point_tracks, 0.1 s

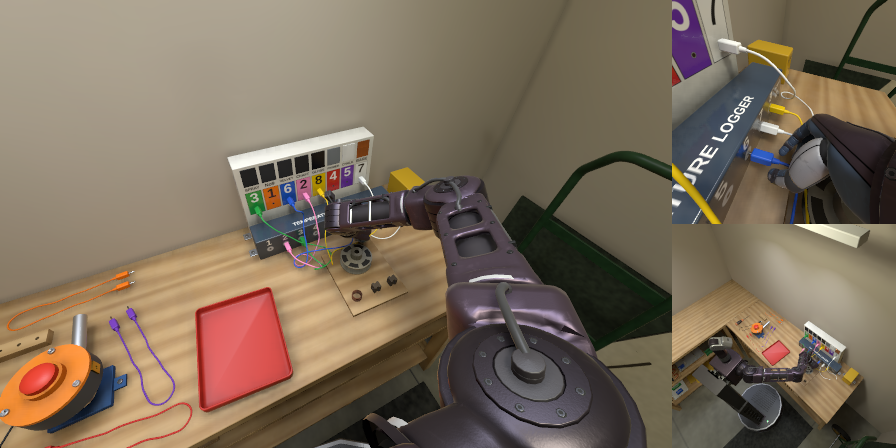R 44 23 819, -29 33 90, 94 -10 34, 11, tips 12 23 104, 12 56 105, 5 36 62, -8 33 54, -17 33 49. Base. Head -37 46. Camera 638, 1 -70 -71
0: (365.7, 216.8, 0.711)
1: (345.0, 231.6, 0.813)
2: (354.6, 230.4, 0.824)
3: (0.012, 0.023, 0.104)
4: (0.012, 0.056, 0.105)
5: (0.005, 0.036, 0.062)
6: (-0.008, 0.033, 0.054)
7: (-0.017, 0.033, 0.049)
base: (0.000, 0.000, 0.000)
head: (-0.644, 0.803)

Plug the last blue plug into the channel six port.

0: (365.7, 217.3, 0.712)
1: (345.0, 232.0, 0.815)
2: (354.6, 230.8, 0.825)
6: (-0.008, 0.034, 0.055)
7: (-0.017, 0.033, 0.050)
base: (0.000, 0.000, 0.001)
